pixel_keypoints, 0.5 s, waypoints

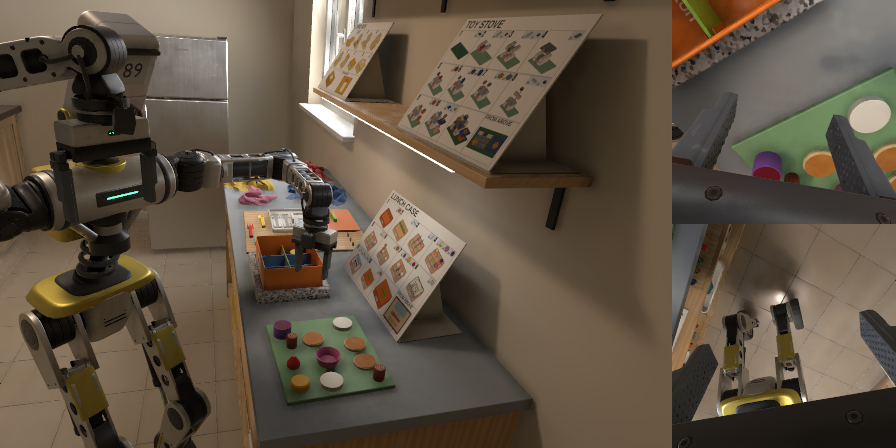R -326 -31 675, -7 93 37, -57 27 -78, 110. L -65 124 1232, -10 95 31, 89 23 -39, 70. Base. Camera 697, 7 -93 -37

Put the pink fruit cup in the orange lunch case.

R268344500316453500233483500 L494579361505659359470641361 B500500500
